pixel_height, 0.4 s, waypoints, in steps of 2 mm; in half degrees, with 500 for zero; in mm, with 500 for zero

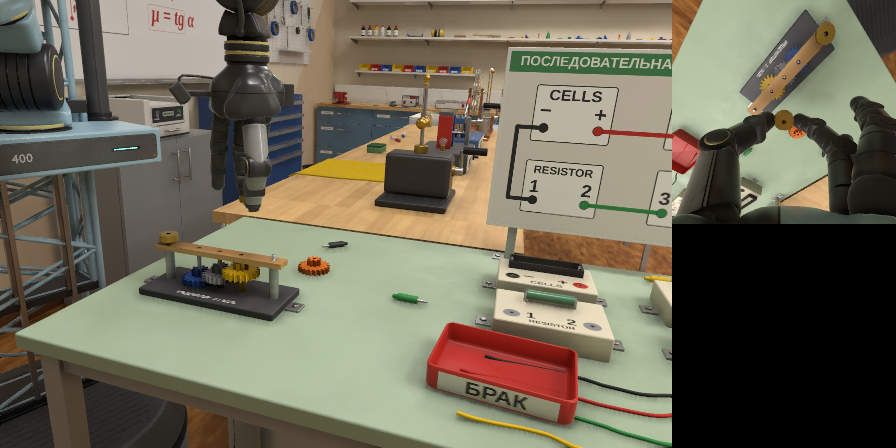R -121 171 707, 0 100 0, -36 0 93, 22, tips 0 -24 176, 30 95 176, 0 21 178, -30 95 177. Camera 1148, 1 29 96, 100 -3 0

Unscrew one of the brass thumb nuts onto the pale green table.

R228188483500583500485t500510497i500500500m500486494r500500500
